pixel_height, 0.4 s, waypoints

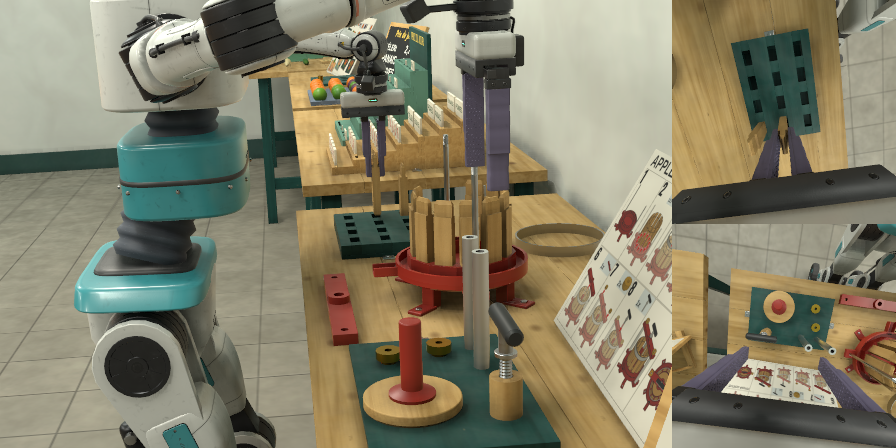R 170 251 1161, 0 100 0, -5 0 100, 128. L 60 425 2002, 0 100 0, -100 0 -4, 15. Base. Camera 554, -1 26 97, 100 5 0

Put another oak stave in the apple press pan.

R485167303 L392166162500542500485 B500500500
